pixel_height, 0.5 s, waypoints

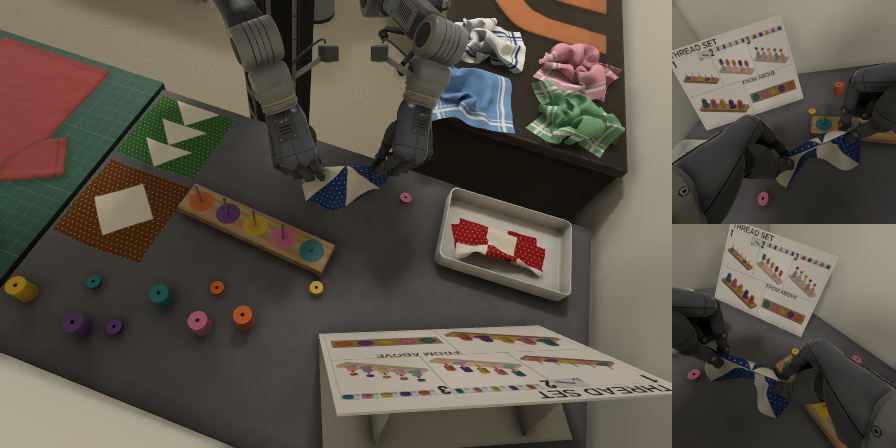R 23 603 445, 37 93 6, 14 0 -99, 0, tips 15 40 125, 17 53 126, 6 45 62, -10 44 55, -22 42 51. L 132 604 461, -37 93 -5, -14 -1 99, 0, tips 15 -39 126, 17 -52 126, 7 -45 62, -10 -43 56, -22 -42 51. Base. Camera 740, 8 87 49, 100 -9 0

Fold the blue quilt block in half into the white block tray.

R318171137500500500501t501518494i503482493m500500501r500499500l501500500 L376168137500500500500t504461481i507534481m500500500r500500500l501501501 B499500498
